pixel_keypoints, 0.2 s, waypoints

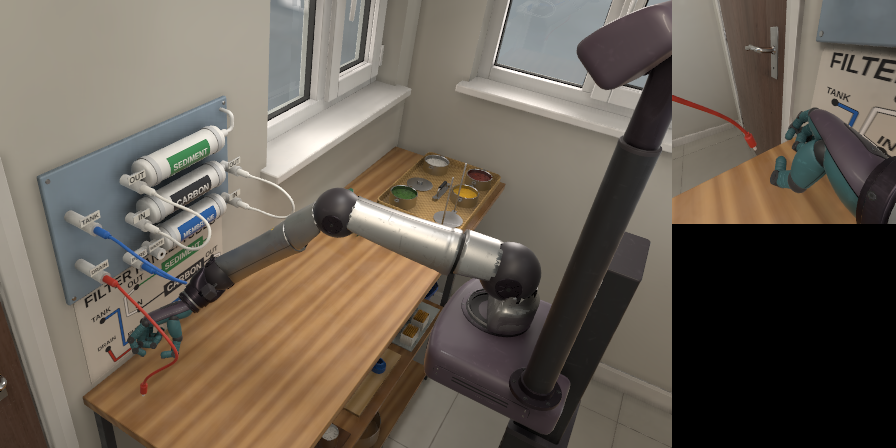R -401 296 1253, -16 98 -8, -94 -18 -29, 17, tips 17 25 106, 17 70 108, 7 43 74, -10 40 66, -21 39 59. Camera 1108, 9 -82 -57

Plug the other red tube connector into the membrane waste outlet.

R319634492322717490301715491t501500500i500500500m500500500l500500500
